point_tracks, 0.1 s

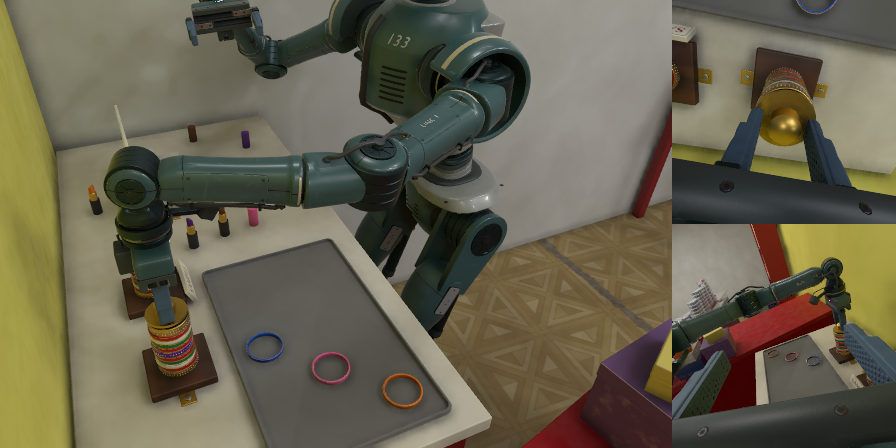R -202 -354 1034, 25 62 -74, -97 20 -16, 110. L -246 113 796, -1 81 59, 36 55 -76, 40. Base. Camera 703, 0 -81 -59
0: (219.7, 10.3, 1.123)
1: (260.7, 27.1, 1.044)
2: (190.9, 37.7, 1.024)
10: (147.0, 234.9, 0.726)
11: (165.6, 316.2, 0.773)
12: (160.4, 288.5, 0.819)
base: (0.000, 0.000, 0.000)

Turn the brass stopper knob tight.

0: (219.7, 10.4, 1.123)
1: (260.6, 27.2, 1.044)
2: (190.8, 37.7, 1.024)
10: (146.9, 235.0, 0.726)
11: (166.0, 318.6, 0.770)
12: (160.0, 286.4, 0.823)
